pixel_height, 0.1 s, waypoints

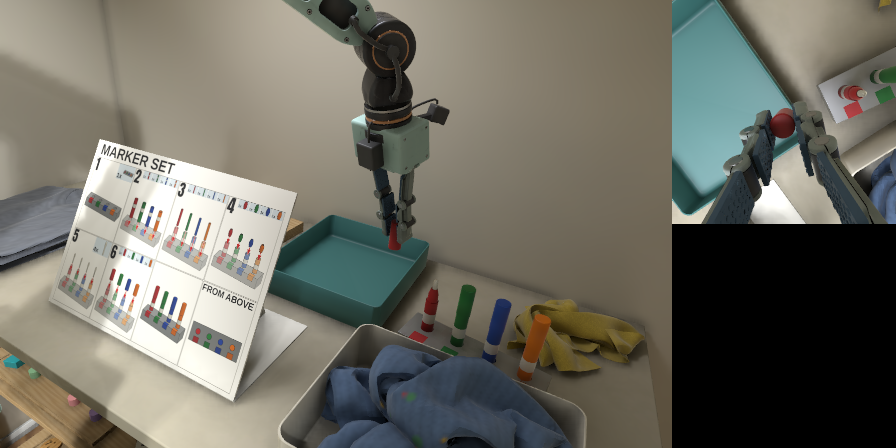R 116 302 626, 20 97 17, 65 0 -76, 20. Base. Camera 494, 3 44 90, 100 -6 0

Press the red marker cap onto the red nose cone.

R429242190500498499491 B500500500
